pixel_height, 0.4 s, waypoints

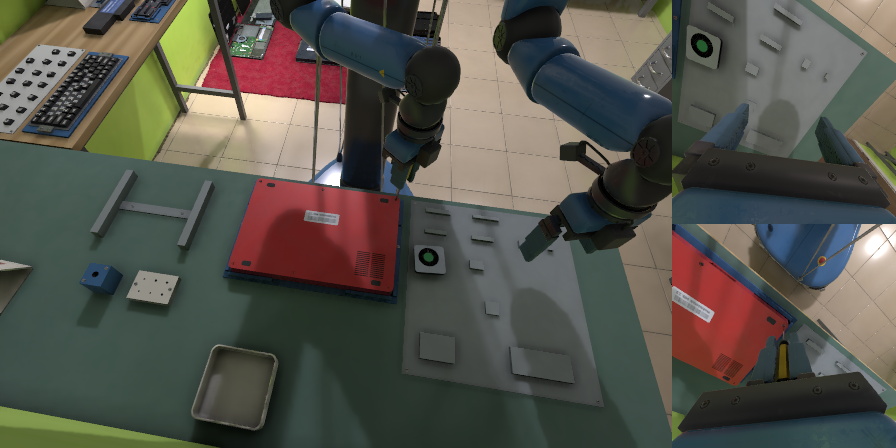R 137 534 427, 0 100 0, 76 0 65, 18. L 366 497 260, 0 100 0, 99 0 14, 94. Base. Camera 633, 1 86 52, 100 -2 0

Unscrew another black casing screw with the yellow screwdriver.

R401177097500396501482 L558246135 B500500500
